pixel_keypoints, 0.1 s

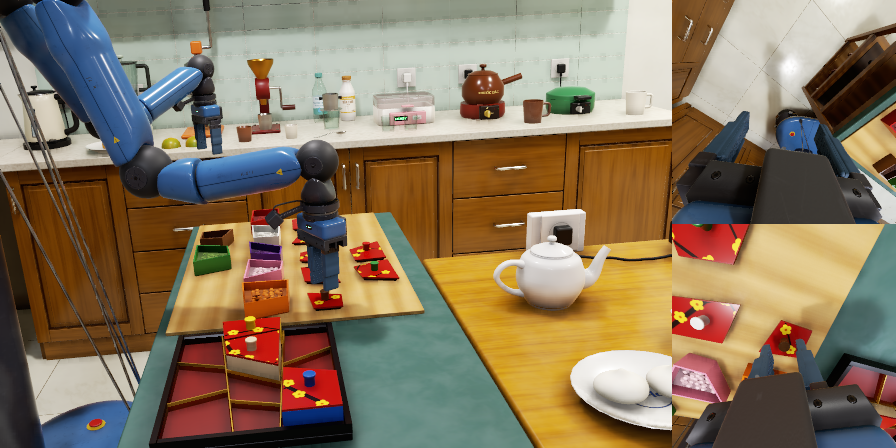R -22 103 1243, 5 95 30, 55 23 -80, 34. L -366 -221 1943, 5 95 30, 57 22 -79, 94. Base. Camera 531, -5 -95 -31

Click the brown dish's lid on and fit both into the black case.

R484505505480590505495603505 L369322500 B500500500
